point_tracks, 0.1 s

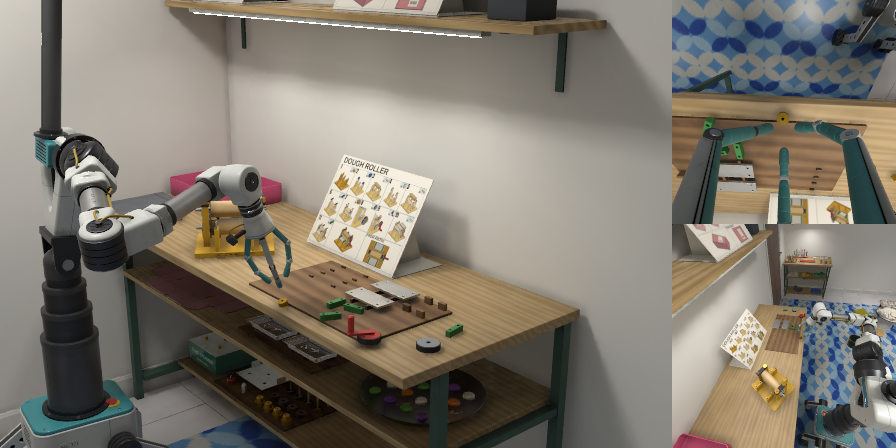R -150 141 2212, 27 84 47, -20 -43 88, 38, tips 0 -25 200, 22 12 200, -22 13 200. Base. Camera 1663, -1 -96 -29
0: (262.1, 239.0, 2.156)
1: (278.3, 283.4, 2.187)
2: (275.1, 272.5, 2.238)
3: (0.000, -0.025, 0.200)
4: (0.022, 0.012, 0.200)
5: (-0.022, 0.013, 0.200)
base: (0.000, 0.000, 0.000)

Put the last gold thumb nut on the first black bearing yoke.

0: (262.7, 251.0, 2.160)
1: (279.1, 295.0, 2.192)
2: (275.4, 283.9, 2.243)
